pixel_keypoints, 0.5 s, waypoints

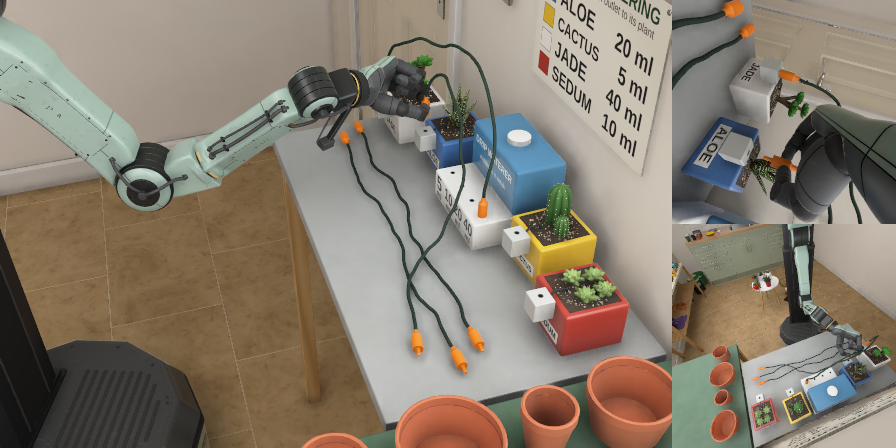R 175 -220 1528, 94 29 20, 4 -65 76, 1, tips 23 41 128, 24 69 130, 8 54 76, -13 52 67. Camera 907, -5 -79 -61

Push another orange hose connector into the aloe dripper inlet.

R534292500593326502594320499t502509496i502491495m500500499r500501499
